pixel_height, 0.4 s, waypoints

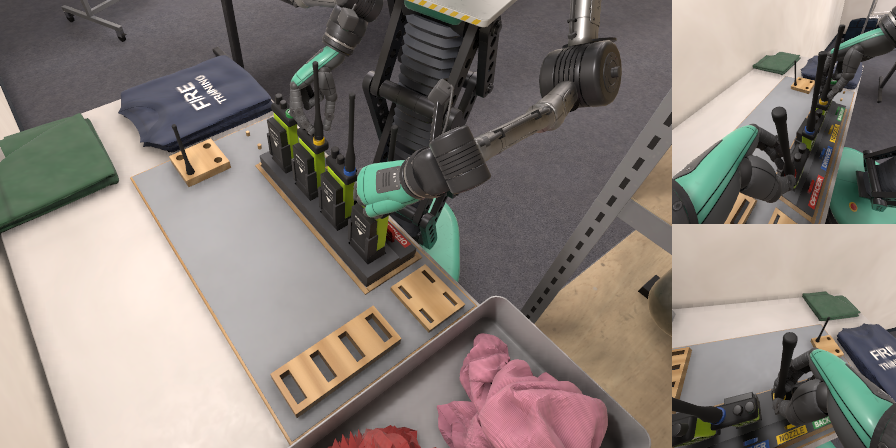R -34 553 669, 16 87 -46, -98 17 -1, 14, tips 14 33 125, 24 61 126, 6 63 126, -10 41 57, -22 41 51. L 81 555 500, 19 87 44, 98 -16 -11, 13, tips 13 -32 125, 24 -61 126, 6 -60 125, -10 -43 56, -22 -42 51. Base. Camera 786, 0 79 62, 100 0 0

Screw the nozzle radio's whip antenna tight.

R317124232501454500512t501493500i500507500m500506500r500499504l501500501 L385192231500475500513t501507499i500493499m500492500r500502503l501501501 B500500500
